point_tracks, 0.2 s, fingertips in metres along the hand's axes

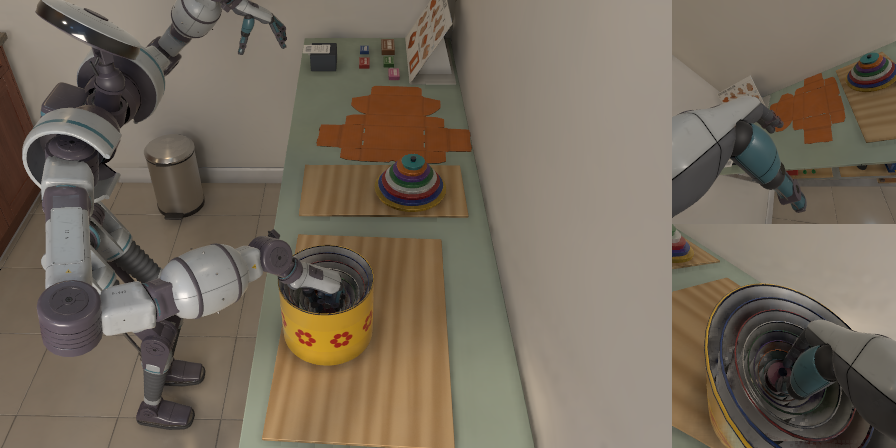R -31 208 1681, 3 70 71, 100 -2 -1, 8, tips 21 46 154, 22 92 155, 9 56 78. L -248 -595 2204, 2 75 66, -95 23 -23, 119, tips 21 14 152, 30 -130 154, 6 -130 154. Base. Camera 1373, -2 -75 -66
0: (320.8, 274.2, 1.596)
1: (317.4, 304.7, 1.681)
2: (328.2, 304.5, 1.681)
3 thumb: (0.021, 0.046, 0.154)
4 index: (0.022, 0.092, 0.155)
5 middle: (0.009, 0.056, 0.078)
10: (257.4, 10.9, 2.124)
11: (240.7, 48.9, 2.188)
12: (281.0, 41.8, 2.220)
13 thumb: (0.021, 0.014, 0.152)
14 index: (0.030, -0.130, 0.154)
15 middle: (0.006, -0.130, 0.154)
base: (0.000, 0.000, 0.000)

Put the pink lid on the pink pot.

0: (320.8, 276.5, 1.600)
1: (319.0, 306.8, 1.685)
2: (326.8, 306.7, 1.685)
3 thumb: (0.022, 0.054, 0.151)
4 index: (0.023, 0.084, 0.154)
5 middle: (0.009, 0.055, 0.079)
10: (257.4, 10.8, 2.124)
11: (240.7, 48.9, 2.188)
12: (281.0, 41.8, 2.220)
